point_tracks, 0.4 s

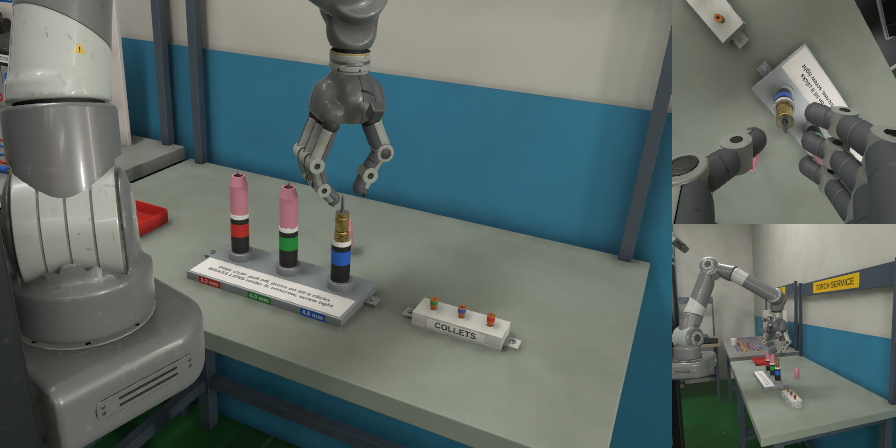R 12 -64 1045, -4 91 41, -94 11 -34, 34, tips 0 -30 176, 30 28 178, 0 28 178, -30 28 178. Camera 570, 3 -91 -41
0: (346.5, 106.6, 0.995)
1: (358.5, 180.7, 1.054)
2: (326.3, 183.7, 1.035)
3: (0.000, -0.030, 0.176)
4: (0.030, 0.028, 0.178)
5: (0.000, 0.028, 0.178)
6: (-0.030, 0.028, 0.178)

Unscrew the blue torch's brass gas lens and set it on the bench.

0: (344.8, 131.8, 1.008)
1: (358.8, 205.9, 1.058)
2: (324.3, 204.8, 1.057)
5: (0.000, 0.027, 0.178)
